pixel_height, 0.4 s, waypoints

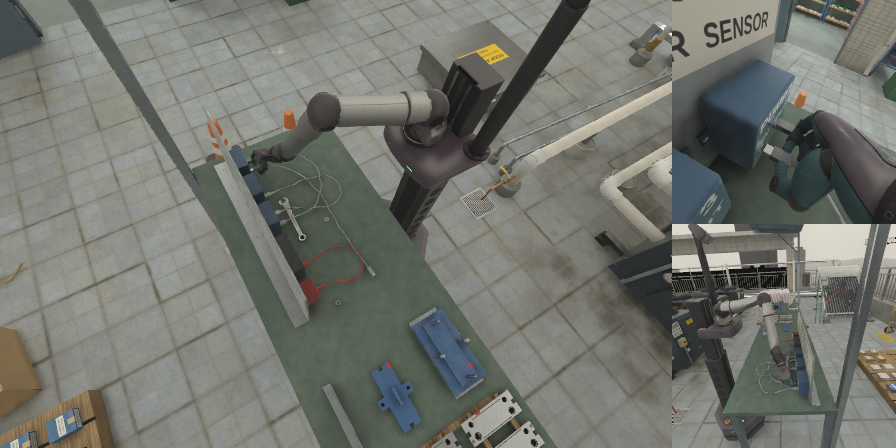R -276 1185 816, -32 92 -20, -58 -2 82, 4, tips 19 33 107, 18 59 108, 7 46 63, -10 43 55, -22 42 51. Base. Camera 1227, 4 90 43, 100 -5 0

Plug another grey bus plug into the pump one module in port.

R253170042500500500496t499511494i502488493m500500500r500500500l500500500 B500500500
